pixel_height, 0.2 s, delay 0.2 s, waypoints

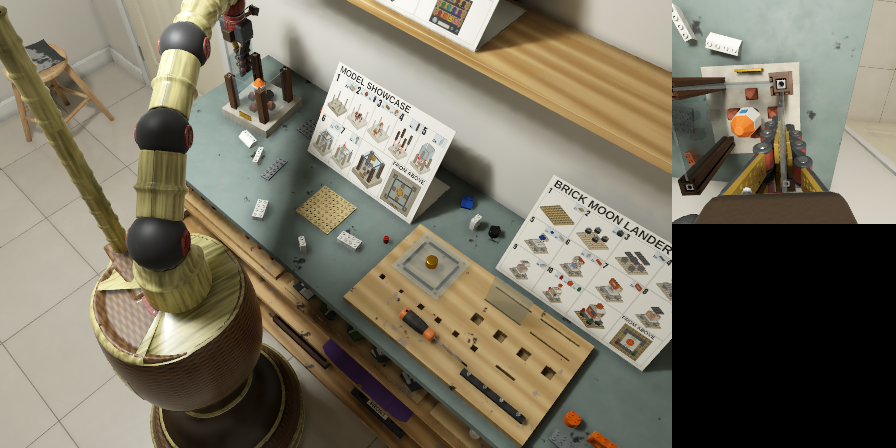R -308 1149 1454, 0 100 -1, -81 0 58, 2. Base. Camera 1298, -1 81 59, 100 1 0

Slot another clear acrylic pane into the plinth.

R245083085501500500498 B500500500
